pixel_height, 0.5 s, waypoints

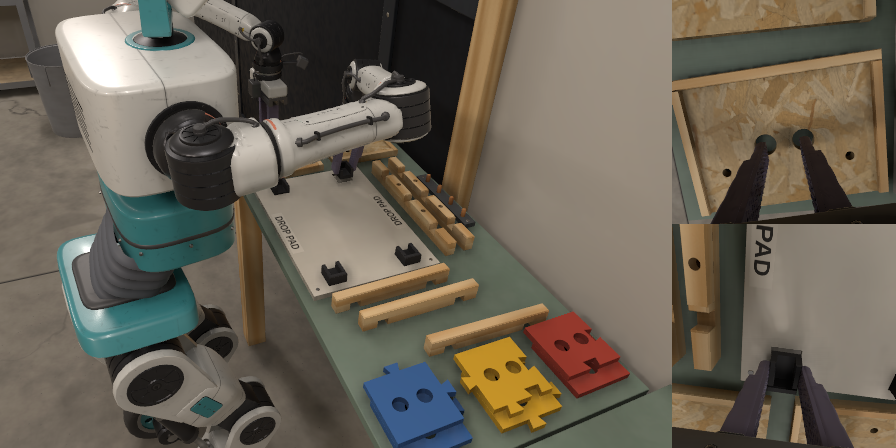R 55 673 1120, -10 97 23, -92 0 -39, 33. L -134 674 1240, 0 100 0, 45 0 -89, 37. Base. Camera 707, 3 60 80, 100 -5 0

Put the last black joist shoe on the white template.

R343165032500500500490 L269138032 B500500500
